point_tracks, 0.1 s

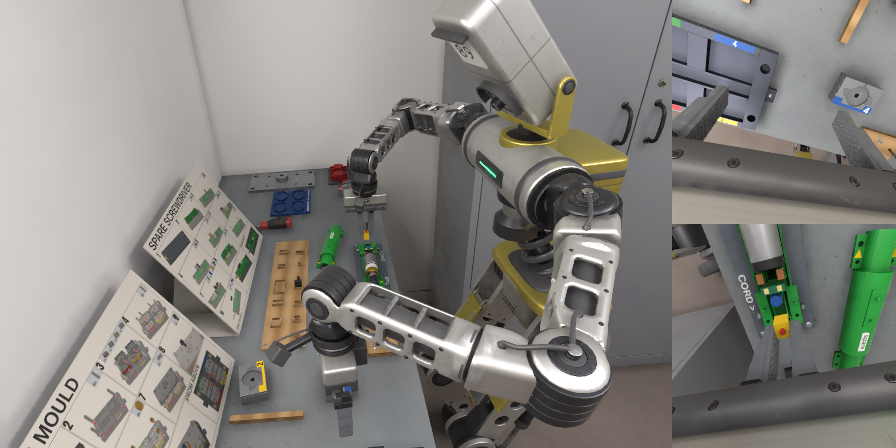R 84 17 1261, 7 85 52, -100 8 0, 13. L 6 271 717, 7 85 52, -14 -51 85, 110. Base. Camera 758, -7 -85 -52
0: (363.5, 191.0, 1.198)
1: (370.9, 228.6, 1.261)
2: (359.0, 229.5, 1.261)
10: (333.5, 339.9, 0.654)
11: (333.1, 362.3, 0.772)
12: (345.2, 430.9, 0.661)
base: (0.000, 0.000, 0.000)

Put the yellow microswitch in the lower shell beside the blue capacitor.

0: (365.0, 198.4, 1.212)
1: (371.7, 235.3, 1.275)
2: (361.1, 236.2, 1.275)
10: (333.2, 339.9, 0.654)
11: (332.9, 362.3, 0.772)
12: (345.0, 430.9, 0.662)
